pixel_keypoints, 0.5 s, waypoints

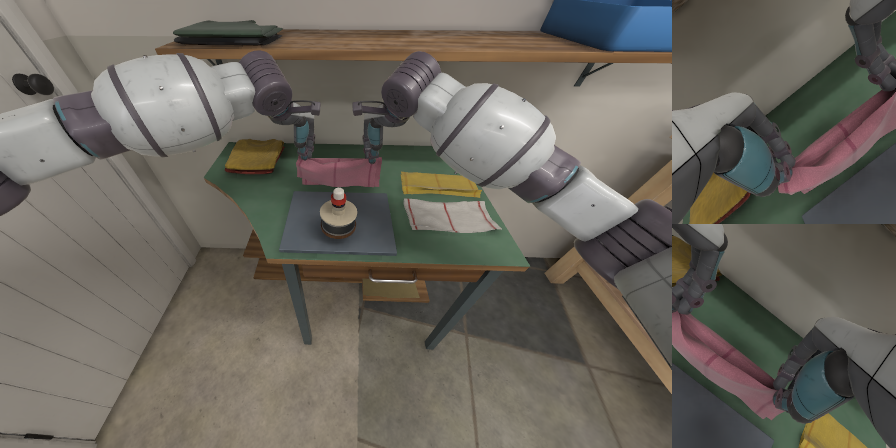R 104 -194 692, -1 67 75, -11 -74 66, 0, tips 23 50 152, 30 69 154, 6 72 153. L -90 -203 703, 1 66 75, -20 74 -65, 0, tips 21 -55 151, 30 -66 154, 6 -68 153. Base. Head 2 46. Camera 1240, 0 -70 -72

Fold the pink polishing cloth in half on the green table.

R539343537535404536533401528t501519492i499487495m500495498 L465340536468402531470396530t503486494i499512495m500505498 B500500500
